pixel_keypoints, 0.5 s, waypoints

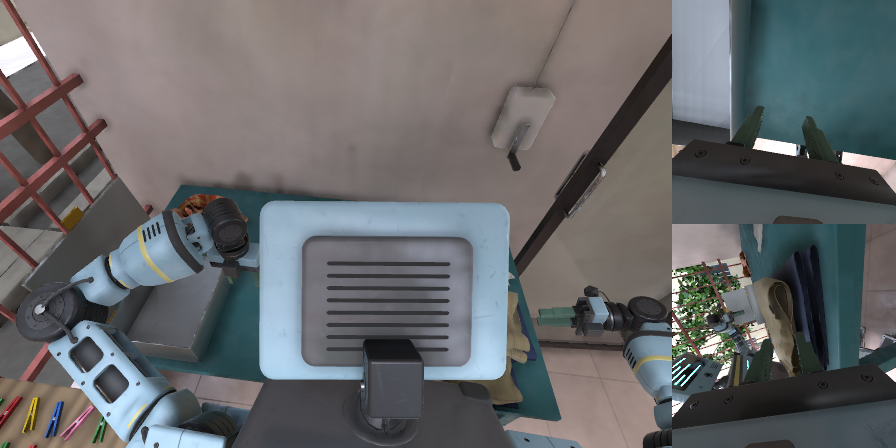R 531 239 847, -94 10 31, 30 67 68, 32. L -221 134 802, -2 67 74, 99 12 -8, 54. Base. Camera 1569, 2 -68 -74

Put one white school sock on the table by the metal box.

R775615438713617464717635465 L398536500 B500500500
